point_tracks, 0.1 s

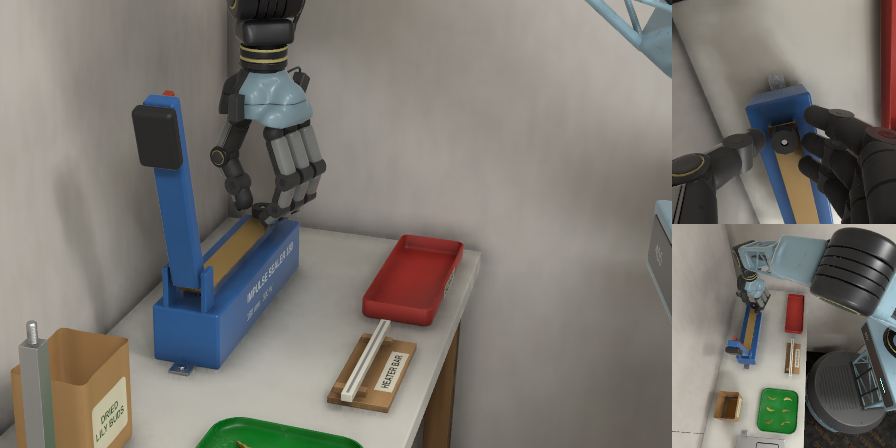R -96 -33 1409, -3 93 37, 85 22 -48, 37, tips 0 -31 176, 30 28 178, 0 29 178, -30 28 178. Base. Camera 1428, 3 -93 -37
0: (262.4, 109.1, 1.364)
1: (244.5, 193.2, 1.422)
2: (279.8, 202.4, 1.395)
3: (0.000, -0.031, 0.176)
4: (0.030, 0.028, 0.178)
5: (0.000, 0.029, 0.178)
6: (-0.030, 0.028, 0.178)
base: (0.000, 0.000, 0.000)

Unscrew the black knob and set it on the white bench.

0: (263.0, 109.0, 1.365)
1: (251.5, 191.0, 1.431)
2: (273.8, 204.3, 1.388)
3: (0.000, -0.032, 0.176)
5: (0.000, 0.028, 0.178)
